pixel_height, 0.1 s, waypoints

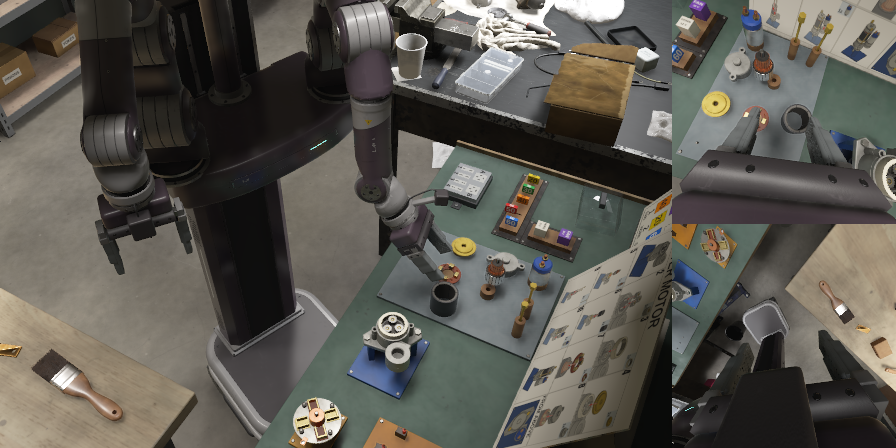R -308 764 666, 0 100 0, -93 0 -37, 94. L 167 1015 846, 58 79 -21, -33 -1 -94, 65. Base. Camera 1119, -3 73 68, 100 4 0

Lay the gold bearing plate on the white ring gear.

R152252354500498500500 L454244077500482500500 B500500500
